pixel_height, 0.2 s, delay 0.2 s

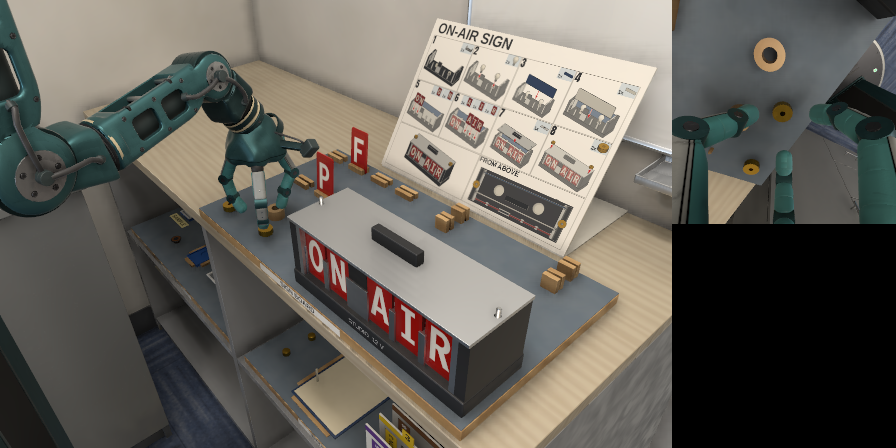R -150 482 754, -4 100 -4, -78 -6 -63, 57, tips 0 -37 153, 32 18 153, -32 18 153. Base. Camera 555, -3 57 82, 100 6 0

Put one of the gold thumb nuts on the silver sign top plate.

R263207072500500500499i500500499m500500500 B498500500
